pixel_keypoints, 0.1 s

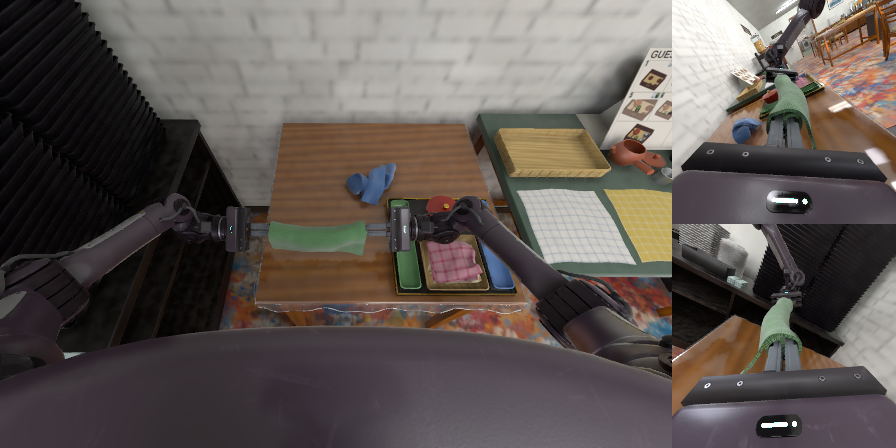R 65 15 687, -100 3 4, -3 -100 -4, 3. L -154 16 687, 100 3 4, -3 100 4, 3. Base. Head 0 60. Camera 1433, 0 -50 -87

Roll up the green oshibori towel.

R570507516523518522523501524 L395506517441518523441501524 B500500500
